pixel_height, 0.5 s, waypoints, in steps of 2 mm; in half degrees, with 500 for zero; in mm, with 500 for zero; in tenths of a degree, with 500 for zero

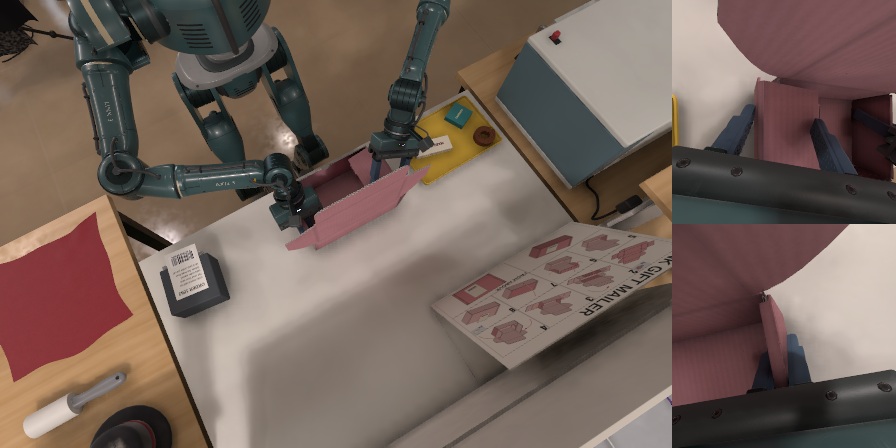R -106 939 276, 23 88 -41, -88 0 -48, 9. L 87 886 392, -15 78 -60, -89 -37 -26, 65. Base. Camera 1826, -4 95 31, 100 4 0

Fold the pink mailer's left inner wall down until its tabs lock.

R308234442498500499491 L381189458520475464495 B500500500
